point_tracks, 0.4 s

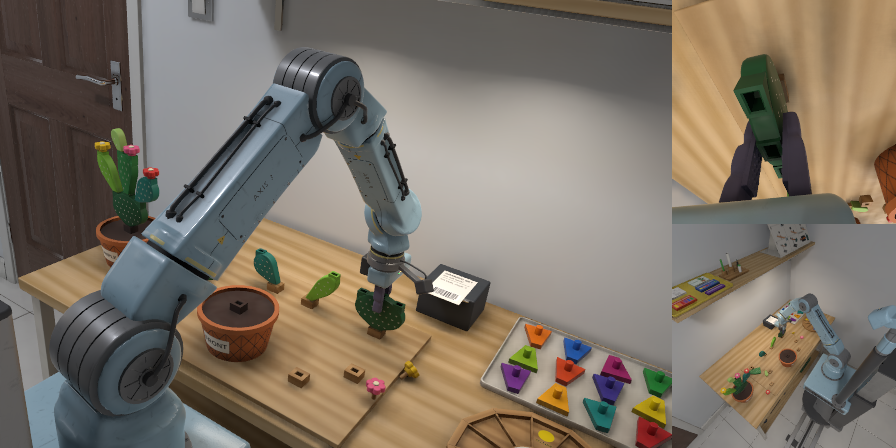R 82 154 1104, -10 90 42, -52 31 -79, 17. Camera 1439, 10 -90 -42
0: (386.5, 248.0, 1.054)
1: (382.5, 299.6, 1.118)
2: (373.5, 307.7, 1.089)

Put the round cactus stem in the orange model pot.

0: (384.4, 236.4, 1.041)
1: (378.3, 291.1, 1.099)
2: (373.4, 295.4, 1.083)
